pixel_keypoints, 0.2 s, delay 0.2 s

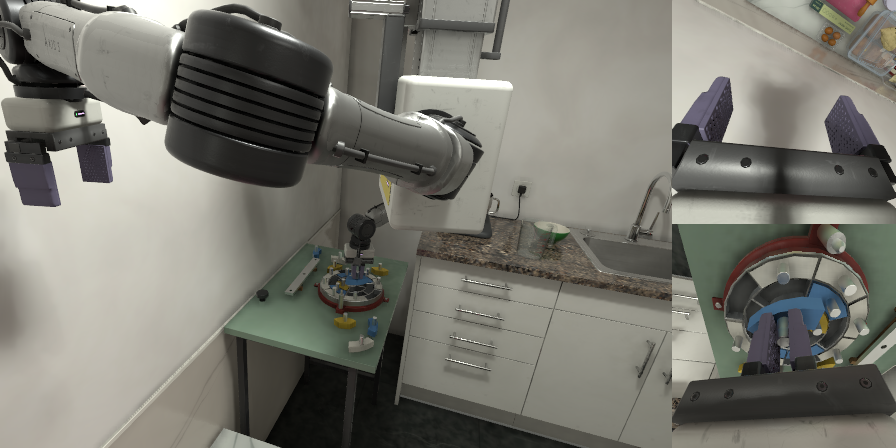R 73 170 1307, -6 93 36, -100 -3 -9, 13. L -335 -52 480, -6 93 36, -3 36 -93, 94. Base. Camera 1572, 6 -93 -36

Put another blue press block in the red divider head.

R524537512524583511518583512 L215286499201457498263421499 B500500500
